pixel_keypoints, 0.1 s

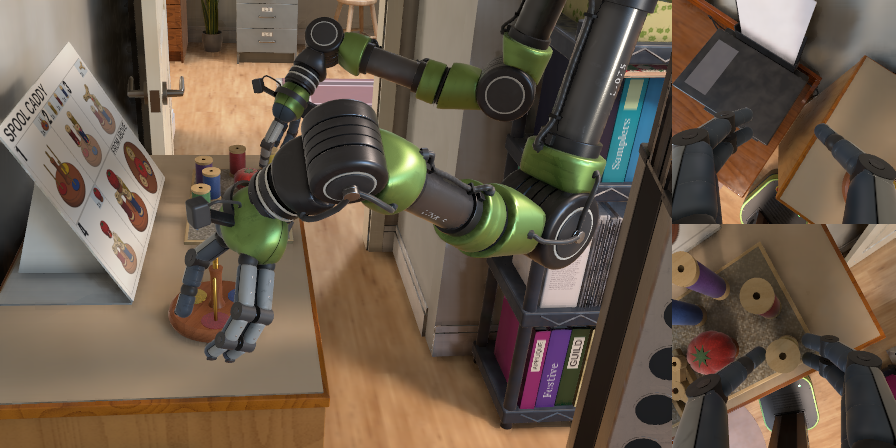R -126 -132 1482, -37 80 47, 30 -38 88, 38, tips 0 -28 145, 12 27 146, -12 27 146. L -134 103 790, -45 88 15, -58 -41 70, 67, tips 0 43 145, 12 -42 146, -12 -42 146. Base. Camera 1629, 5 -88 -47

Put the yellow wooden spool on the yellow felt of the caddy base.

R456318501427406500440392503t500500500i500500500m500500500 L419494500349616502391683498t500500500i500500500m500500500 B500500500
